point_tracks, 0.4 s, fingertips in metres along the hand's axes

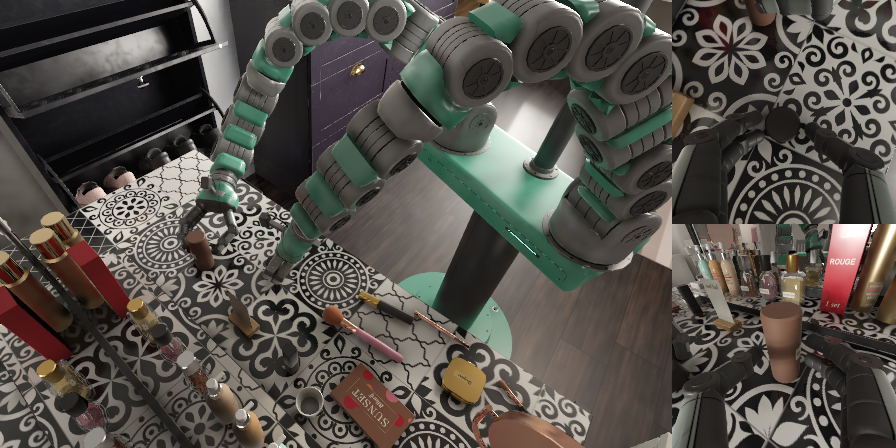R -284 47 796, -14 90 -41, -99 -13 7, 47, tips 0 -32 146, 12 32 147, -12 31 147. L -124 84 799, -45 50 74, 30 -69 65, 45, tips 0 32 146, 12 -31 147, -12 -29 147. Camera 676, 4 -68 -73
0: (217.7, 196.3, 0.845)
1: (217.3, 247.1, 0.794)
2: (187.4, 243.0, 0.799)
3 thumb: (0.000, -0.032, 0.146)
4 index: (0.012, 0.032, 0.147)
5 middle: (-0.012, 0.031, 0.147)
10: (298.0, 235.6, 0.710)
11: (283.2, 251.0, 0.820)
12: (270.9, 274.1, 0.777)
13 thumb: (0.000, 0.032, 0.146)
14 index: (0.012, -0.031, 0.147)
15 middle: (-0.012, -0.029, 0.147)

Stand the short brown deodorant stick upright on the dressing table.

0: (222.3, 171.7, 0.854)
1: (234.3, 221.9, 0.801)
2: (180.8, 215.0, 0.809)
3 thumb: (0.000, -0.062, 0.145)
4 index: (0.012, 0.060, 0.146)
5 middle: (-0.012, 0.060, 0.146)
10: (308.0, 219.7, 0.668)
11: (295.7, 229.3, 0.795)
12: (272.9, 272.3, 0.718)
13 thumb: (0.000, 0.060, 0.146)
14 index: (0.012, -0.060, 0.147)
15 middle: (-0.012, -0.059, 0.147)
